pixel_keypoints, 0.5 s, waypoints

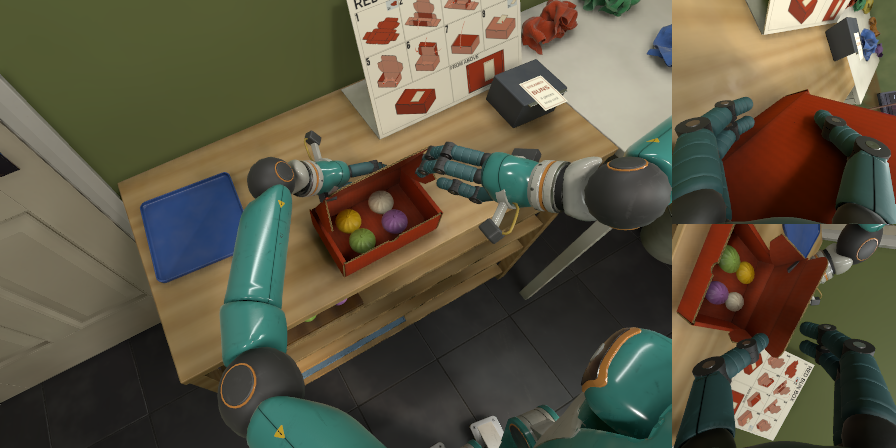R 149 -72 584, -63 -18 76, -64 -43 -64, 34, tips 0 -26 145, 12 25 147, -12 25 147. L 53 -97 778, 64 -14 75, 73 -19 -66, 67, tips 0 43 146, 12 -42 147, -12 -42 147. Base. Camera 1531, -5 -48 -88

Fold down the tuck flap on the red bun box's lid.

R638441529566446506559399515t500500500i500499500m500500500 L485429501543417502511434498t500501500i500500500m500500500 B500500500
